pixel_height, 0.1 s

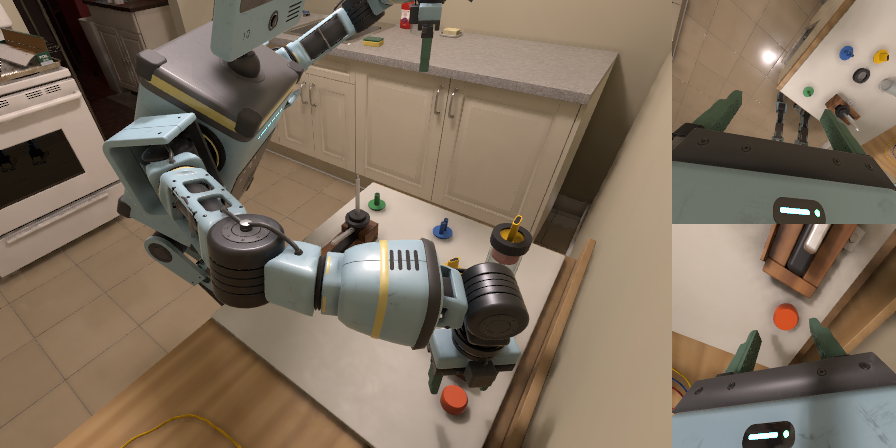R 173 575 285, -1 100 1, 100 1 6, 68. L 207 279 948, 0 100 0, -21 0 -98, 110. Base. Camera 657, -2 64 76, 100 4 0

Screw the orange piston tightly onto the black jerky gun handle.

R457384077500504500500 L424057378 B500500500
